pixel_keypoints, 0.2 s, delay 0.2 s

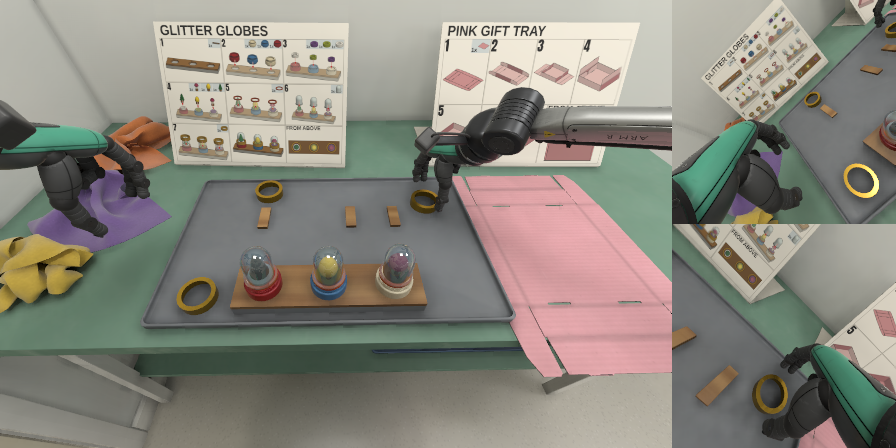R 187 -69 565, 0 68 73, -19 -72 67, 75, tips 15 2 124, 24 92 126, 6 92 126, -10 40 66, -22 39 60. L -281 -22 363, 0 68 74, -16 73 -67, 55, tips 15 -11 124, 24 -82 126, 6 -81 125, -10 -40 66, -21 -39 60. Base. Head 0 35. Camera 417, 0 -68 -74

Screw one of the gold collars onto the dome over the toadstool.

R608370506601475502580427508t501499500i500500500m500500500r500500500l500500500 L213342500261508496302444504t500501500i500500500l500500500 B500500500 E499500
